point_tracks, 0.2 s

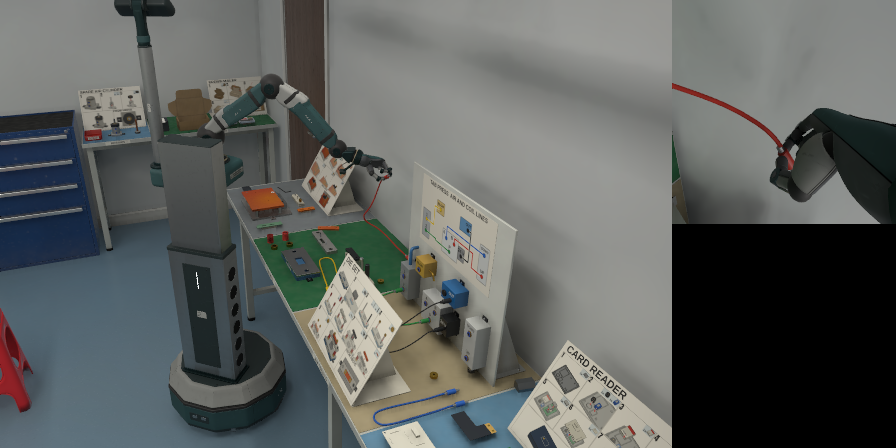R 209 -180 2344, 56 77 -29, 79 -39 48, 2, tips 17 35 106, 18 58 107, 7 46 62. Base. Camera 2063, 0 -90 -44
0: (369.3, 156.6, 2.379)
1: (384.5, 179.5, 2.339)
2: (388.5, 177.5, 2.349)
3: (0.017, 0.035, 0.106)
4: (0.018, 0.058, 0.107)
5: (0.007, 0.046, 0.062)
base: (0.000, 0.000, 0.000)

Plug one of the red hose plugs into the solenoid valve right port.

0: (366.1, 144.5, 2.374)
1: (382.5, 166.2, 2.333)
2: (386.1, 164.4, 2.343)
3: (0.021, 0.056, 0.092)
4: (0.023, 0.038, 0.093)
